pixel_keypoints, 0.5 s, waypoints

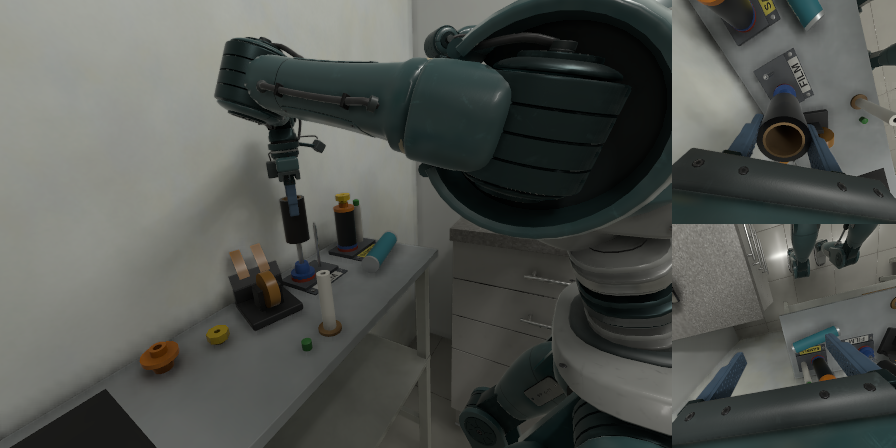R 262 -217 786, 10 94 31, -60 31 -74, 110. L -103 -40 753, 10 94 32, 21 29 -93, 57. Base. Camera 385, -11 -94 -31

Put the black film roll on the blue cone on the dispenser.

R603292500 L454449533463528537460513526 B500500500
